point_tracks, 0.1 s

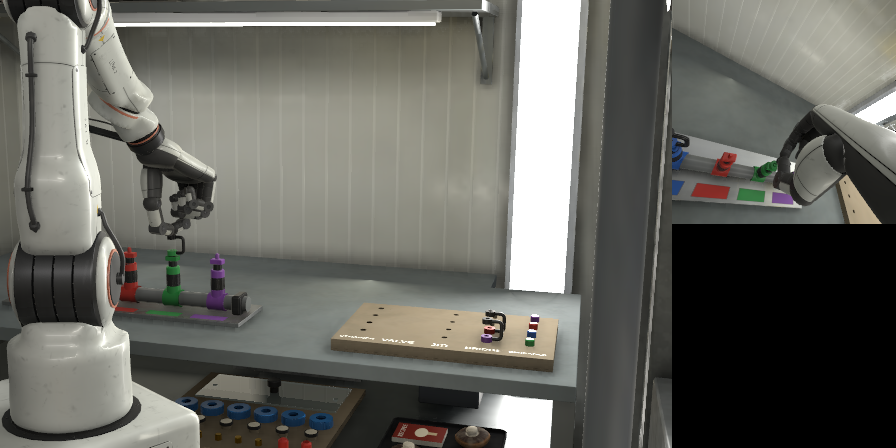R -295 23 1606, 0 98 19, 56 -16 82, 0, tips 24 56 154, 27 73 155, 9 62 98, -14 58 87, -30 57 79. Base. Camera 472, 1 -98 -19
0: (170.9, 170.2, 1.583)
1: (169.0, 236.6, 1.598)
2: (176.8, 234.7, 1.614)
3: (0.024, 0.056, 0.154)
4: (0.027, 0.073, 0.155)
5: (0.009, 0.062, 0.098)
6: (-0.014, 0.058, 0.087)
7: (-0.030, 0.057, 0.079)
base: (0.000, 0.000, 0.000)

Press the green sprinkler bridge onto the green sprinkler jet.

0: (170.6, 177.1, 1.585)
1: (168.7, 243.4, 1.598)
2: (176.5, 241.5, 1.615)
3: (0.025, 0.062, 0.152)
4: (0.028, 0.068, 0.153)
5: (0.009, 0.062, 0.096)
6: (-0.014, 0.059, 0.085)
7: (-0.030, 0.057, 0.078)
